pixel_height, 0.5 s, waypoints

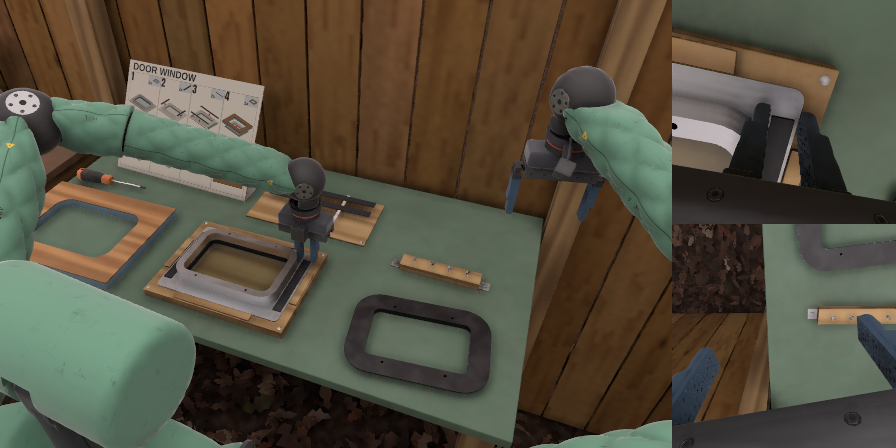R 363 568 724, 0 100 0, -99 0 14, 110. L -60 829 884, 0 100 1, 93 0 -37, 23. Base. Camera 870, 0 64 77, 100 -1 0

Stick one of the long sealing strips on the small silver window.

R545208303 L317231087500525500504 B500500500
